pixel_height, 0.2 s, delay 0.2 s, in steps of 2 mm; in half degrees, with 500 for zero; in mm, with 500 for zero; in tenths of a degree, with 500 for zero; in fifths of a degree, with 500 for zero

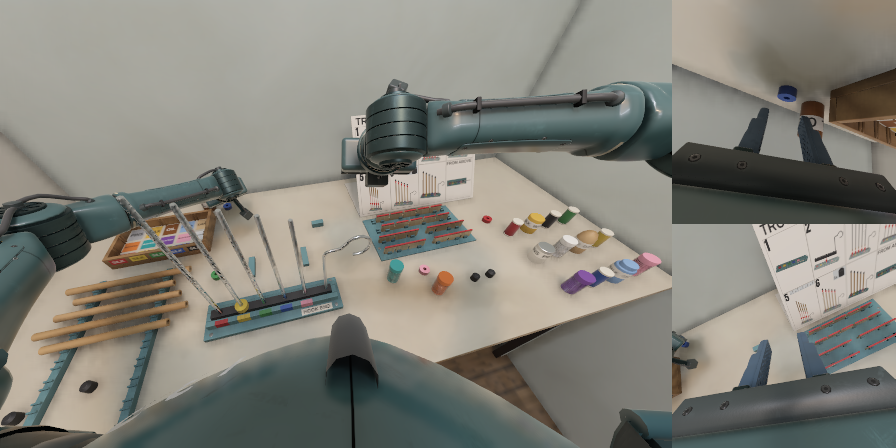R 65 243 392, 1 67 74, 100 0 -1, 35. L -363 460 566, -47 67 57, -77 0 -64, 40. Base. Head 3 46. Camera 1289, 0 72 70, 100 0 0

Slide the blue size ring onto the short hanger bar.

R367168523 L226204397500500500500 B500500500 E501500
